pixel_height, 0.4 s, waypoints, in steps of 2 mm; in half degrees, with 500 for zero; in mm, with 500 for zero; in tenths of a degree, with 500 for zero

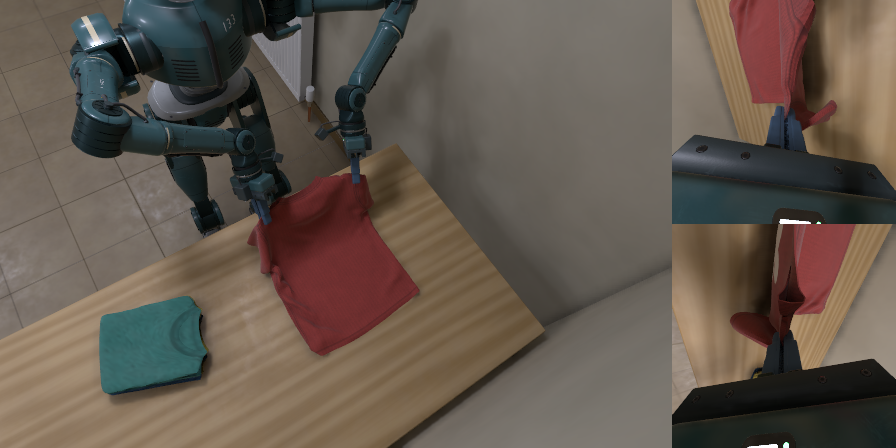R -93 1038 510, 28 79 -54, 74 -54 -40, 3. L 139 1036 639, 15 77 -62, -4 63 77, 3. Base. Camera 2010, 7 90 43, 100 -8 0

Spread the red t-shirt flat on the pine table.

R262213467498491505497 L344177468503507493499 B500500500
